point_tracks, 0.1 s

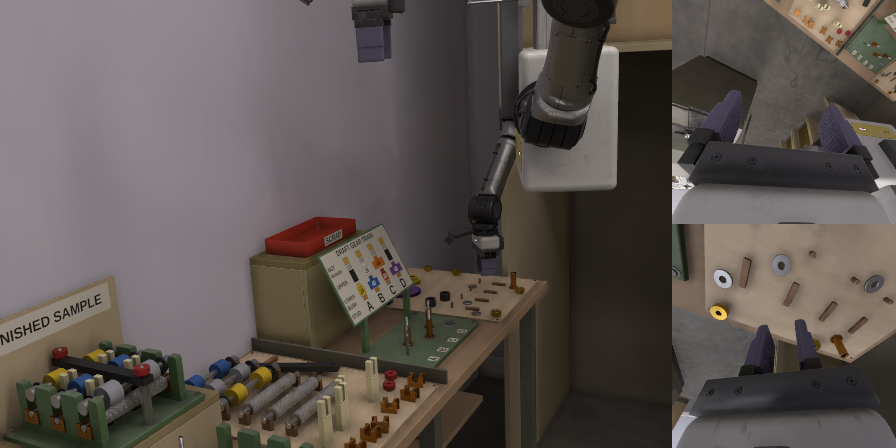R 420 127 2155, 7 97 23, -9 -23 97, 28. L 61 -266 1195, 7 97 24, 17 -24 95, 94. Base. Camera 756, -7 -97 -23
0: (484.2, 226.8, 2.127)
1: (487.6, 270.8, 2.131)
2: (482.8, 265.9, 2.178)
10: (369.8, -29.2, 1.167)
11: (378.7, 50.6, 1.250)
12: (369.5, 52.9, 1.141)
base: (0.000, 0.000, 0.000)

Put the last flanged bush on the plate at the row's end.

0: (494.7, 222.7, 2.166)
1: (498.0, 265.9, 2.170)
2: (493.1, 261.2, 2.217)
10: (369.8, -29.1, 1.167)
11: (378.6, 50.6, 1.250)
12: (369.5, 52.9, 1.141)
